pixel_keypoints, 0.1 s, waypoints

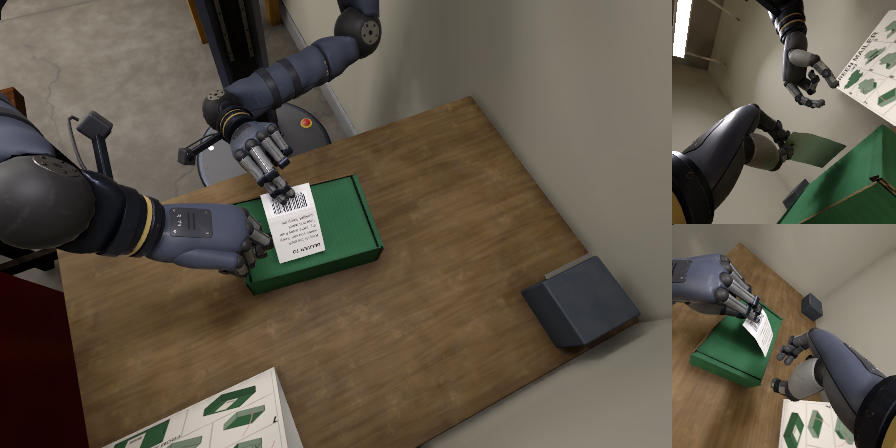R -135 37 469, 0 45 89, 98 -19 10, 29, tips 15 25 125, 24 69 125, 6 69 125, -10 40 66, -22 39 60. L -79 -46 536, 66 75 3, -6 1 100, 0, tips 15 -39 123, 23 -50 125, 7 -49 125, -10 -43 56, -22 -42 51. Base. Camera 631, 5 -39 -92

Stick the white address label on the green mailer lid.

R369476500379547500418535501t500500500r500501501l500501500 L396367510448456513447454505t501490496i499506498m498506497r500501500l500500500 B500500500
